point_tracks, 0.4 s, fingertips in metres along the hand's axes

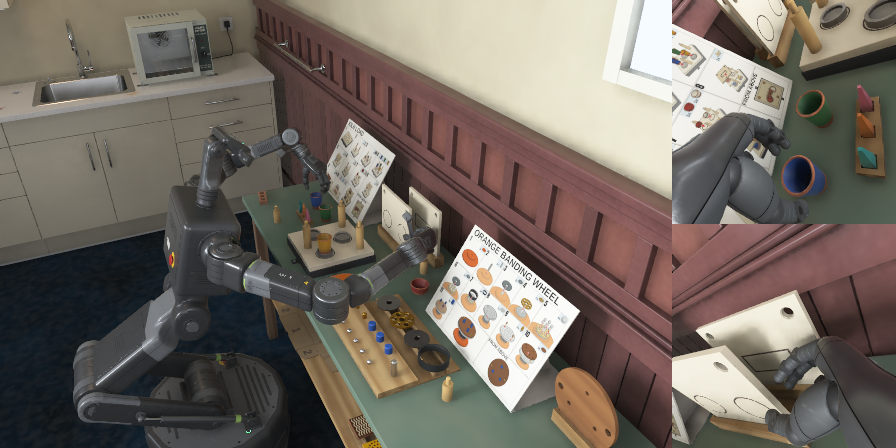R 249 35 1880, -32 -6 94, 93 -21 30, 31, tips 15 24 124, 24 70 125, 6 70 125, -10 40 66, -21 39 59. L -81 -138 2273, 4 86 51, -84 -25 49, 61, tips 15 -9 125, 24 -84 126, 6 -85 126, -10 -40 66, -21 -39 60. Base. Camera 1120, -4 -86 -51
0: (429.5, 236.5, 1.766)
1: (404.8, 235.4, 1.872)
2: (418.8, 232.0, 1.887)
3 thumb: (0.015, 0.024, 0.124)
4 index: (0.024, 0.070, 0.125)
5 middle: (0.006, 0.070, 0.125)
6 ring: (-0.010, 0.040, 0.066)
7 little: (-0.021, 0.039, 0.059)
10: (312.4, 159.9, 2.212)
11: (306.1, 185.6, 2.293)
12: (322.9, 190.0, 2.254)
13 thumb: (0.015, -0.009, 0.125)
14 index: (0.024, -0.084, 0.126)
15 middle: (0.006, -0.085, 0.126)
16 ring: (-0.010, -0.040, 0.066)
17 little: (-0.021, -0.039, 0.060)
base: (0.000, 0.000, 0.000)

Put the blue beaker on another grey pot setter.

0: (429.4, 236.6, 1.766)
1: (404.7, 235.4, 1.872)
2: (418.8, 231.9, 1.887)
3 thumb: (0.015, 0.025, 0.124)
4 index: (0.024, 0.070, 0.126)
6 ring: (-0.010, 0.040, 0.065)
10: (313.4, 166.3, 2.225)
11: (308.8, 192.2, 2.301)
12: (321.7, 195.7, 2.271)
13 thumb: (0.016, -0.026, 0.122)
14 index: (0.023, -0.075, 0.125)
15 middle: (0.006, -0.073, 0.124)
16 ring: (-0.010, -0.040, 0.065)
17 little: (-0.021, -0.039, 0.058)
